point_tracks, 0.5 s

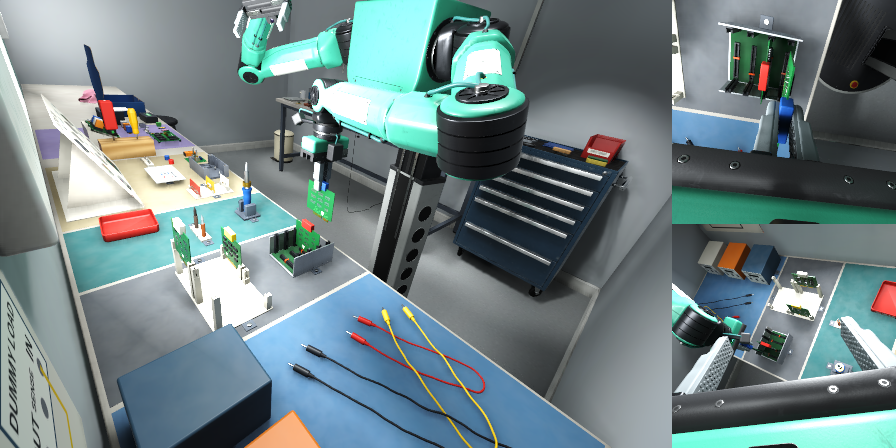R -192 -489 746, -14 93 -35, -96 -4 29, 110. L -37 -99 757, -13 86 49, 73 -25 64, 11. Camera 505, 13 -86 -49
0: (268.4, -5.1, 0.788)
1: (281.4, 22.8, 0.727)
2: (235.2, 30.4, 0.765)
10: (325.6, 136.2, 0.699)
11: (324.7, 182.9, 0.767)
12: (315.5, 185.0, 0.747)

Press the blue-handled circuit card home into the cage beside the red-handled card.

0: (268.4, -5.2, 0.787)
1: (281.4, 22.7, 0.726)
2: (235.2, 30.3, 0.764)
10: (323.8, 156.2, 0.724)
11: (321.8, 200.0, 0.790)
12: (315.9, 201.5, 0.777)
